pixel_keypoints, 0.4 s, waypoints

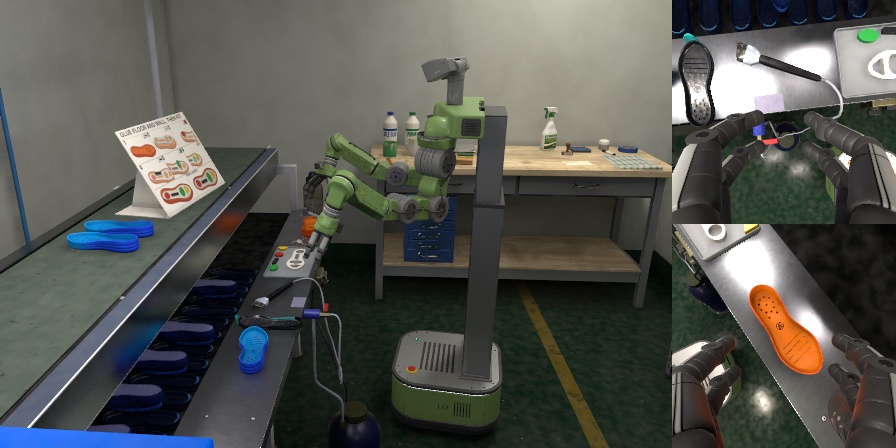R -75 -118 2569, -30 95 -7, -78 -20 59, 100, tips 18 -58 147, 18 58 147, -18 58 147, -18 -58 147. L -68 96 1871, -36 85 39, 23 -32 92, 41, tips 18 28 147, 18 -28 147, -18 -28 147, -18 28 147. Base. Camera 869, -1 -94 -33

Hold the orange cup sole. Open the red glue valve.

R484426498489468506470462494t500509500i500489500m500489500r500511500 L491515502481557498477565505t500492500i500508500m500508500r500492500 B500500500
